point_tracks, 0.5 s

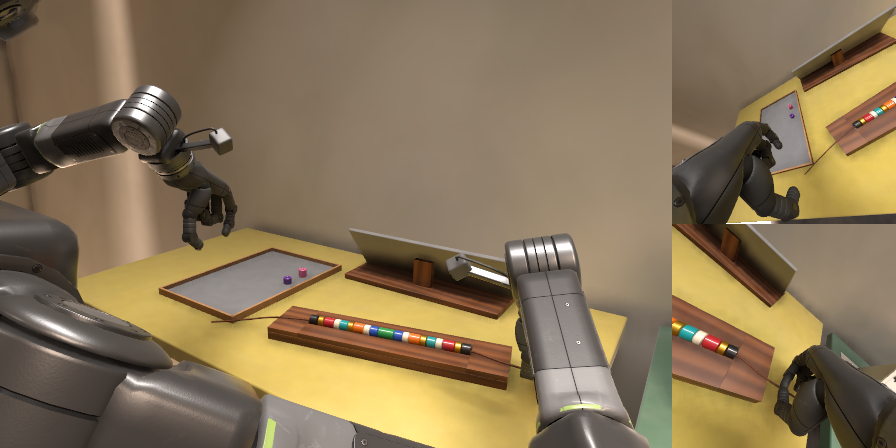R 273 210 689, 0 96 27, 56 -22 80, 0, tips 18 39 107, 19 51 108, 7 43 68, -10 40 61, -21 40 55. L -199 25 796, 0 96 27, -35 25 -90, 39, tips 15 -10 116, 15 -84 117, 6 -43 74, -10 -40 66, -21 -40 59. Base. Camera 407, 0 -96 -27
0: (540.4, 294.2, 0.657)
1: (528.5, 377.0, 0.681)
2: (532.1, 370.3, 0.697)
3: (0.018, 0.039, 0.107)
4: (0.019, 0.051, 0.108)
5: (0.007, 0.043, 0.068)
6: (-0.010, 0.040, 0.061)
7: (-0.021, 0.040, 0.055)
10: (206.4, 164.6, 0.764)
11: (200.7, 243.9, 0.770)
12: (222.0, 233.6, 0.823)
13: (0.015, -0.010, 0.116)
14: (0.015, -0.084, 0.117)
15: (0.006, -0.043, 0.074)
16: (-0.010, -0.040, 0.066)
17: (-0.021, -0.040, 0.059)
base: (0.000, 0.000, 0.000)

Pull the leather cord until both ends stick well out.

0: (564.7, 305.1, 0.629)
1: (551.9, 390.9, 0.654)
2: (555.2, 383.6, 0.670)
3: (0.019, 0.043, 0.105)
4: (0.020, 0.047, 0.106)
5: (0.007, 0.044, 0.067)
6: (-0.011, 0.042, 0.059)
7: (-0.021, 0.040, 0.054)
10: (206.5, 164.6, 0.764)
11: (200.8, 243.9, 0.770)
12: (222.1, 233.7, 0.823)
14: (0.015, -0.085, 0.117)
15: (0.006, -0.044, 0.074)
17: (-0.021, -0.039, 0.059)
